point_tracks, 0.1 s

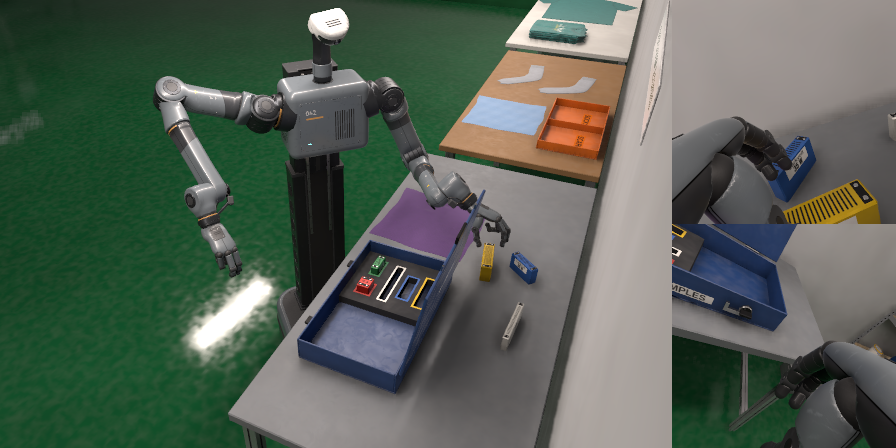R -314 125 1693, 3 81 59, 55 47 -69, 44, tips 17 16 123, 26 77 125, 6 77 124, -13 40 67. L 499 59 1842, 14 96 23, -94 6 33, 56, tips 17 -11 124, 27 -83 125, 6 -83 124, -13 -40 67. Base. Camera 1237, -2 -81 -59
0: (223.2, 232.6, 1.623)
1: (224.7, 259.4, 1.715)
2: (233.8, 270.8, 1.671)
3: (0.017, 0.016, 0.123)
4: (0.026, 0.077, 0.125)
5: (0.006, 0.077, 0.124)
6: (-0.013, 0.040, 0.067)
10: (486.6, 205.2, 1.814)
11: (477.5, 241.8, 1.855)
12: (501.8, 240.7, 1.829)
13: (0.017, -0.011, 0.124)
14: (0.027, -0.083, 0.125)
15: (0.006, -0.083, 0.124)
16: (-0.013, -0.040, 0.067)
base: (0.000, 0.000, 0.000)

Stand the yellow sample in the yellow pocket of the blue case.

0: (223.2, 232.7, 1.623)
1: (224.7, 259.4, 1.715)
2: (233.9, 270.8, 1.671)
4: (0.026, 0.077, 0.126)
10: (484.1, 207.4, 1.793)
11: (477.6, 242.9, 1.848)
12: (501.9, 240.7, 1.820)
